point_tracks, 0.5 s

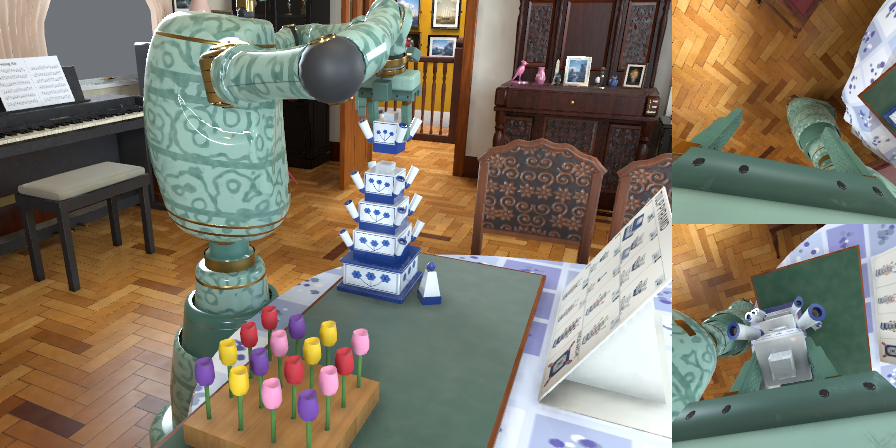R 108 -183 1125, 7 86 51, 89 17 -41, 54. L 71 -334 1642, -1 94 34, 4 34 -94, 110. Base. Camera 568, 1 -94 -34
0: (387.7, 70.8, 1.064)
1: (372.3, 129.0, 1.140)
2: (406.9, 132.7, 1.110)
10: (360.4, 65.2, 1.601)
11: (361.2, 111.5, 1.581)
12: (357.6, 104.6, 1.703)
base: (0.000, 0.000, 0.000)

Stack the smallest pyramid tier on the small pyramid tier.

0: (387.5, 76.8, 1.082)
1: (374.1, 133.8, 1.156)
2: (403.8, 137.1, 1.131)
10: (360.4, 65.2, 1.601)
11: (361.3, 111.5, 1.582)
12: (357.6, 104.7, 1.703)
